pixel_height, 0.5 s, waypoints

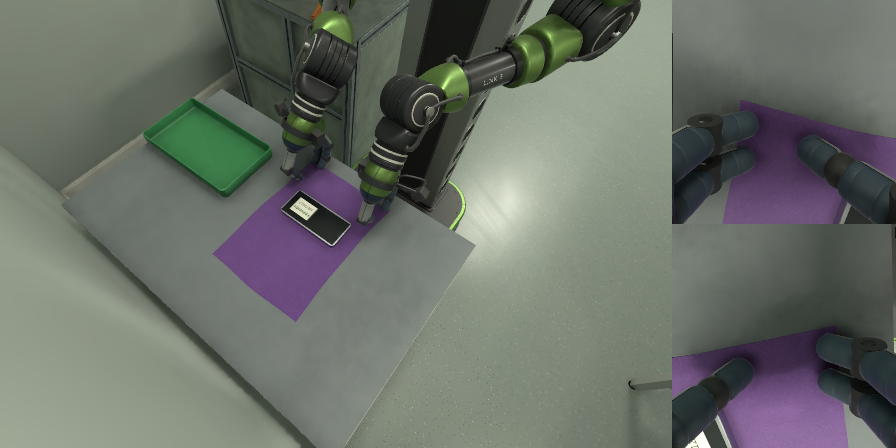R -58 603 478, 1 100 -1, 71 0 71, 37, tips 0 -27 145, 12 27 146, -12 27 146. L 79 604 370, 1 100 1, -54 1 -84, 23, tips 0 16 142, 12 -23 145, -12 -24 145. Base. Camera 619, 0 87 49, 100 0 0

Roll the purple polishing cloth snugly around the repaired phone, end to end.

R303171011500500501485t500509500i500502500m500502500 L370217008499500500477t500484495i500521495m500520496 B500500500
